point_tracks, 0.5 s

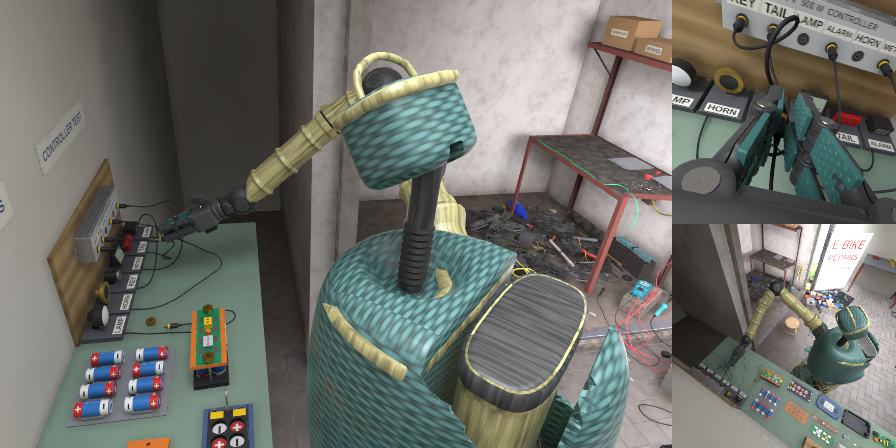R -473 20 1352, -92 39 7, -14 -50 86, 12. Base. Camera 896, 4 -86 -50
0: (205.5, 213.4, 1.343)
1: (166.5, 233.1, 1.338)
2: (168.3, 227.2, 1.366)
base: (0.000, 0.000, 0.000)

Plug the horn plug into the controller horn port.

0: (202.6, 195.5, 1.390)
1: (165.0, 213.6, 1.388)
2: (166.0, 210.3, 1.405)
